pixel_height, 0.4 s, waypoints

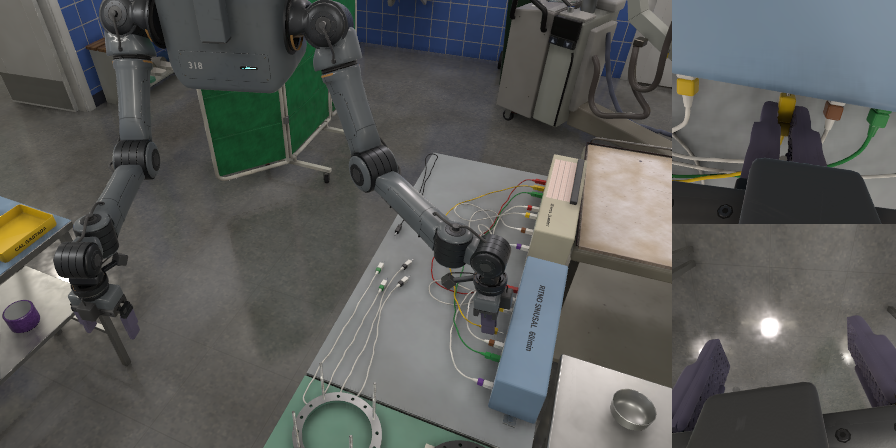R -521 896 724, 0 100 0, -98 0 19, 94. L 317 944 749, 13 99 -6, -42 0 -91, 11. Base. Camera 996, -2 65 76, 100 3 0

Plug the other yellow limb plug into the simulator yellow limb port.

R111327101 L490325052500500500489
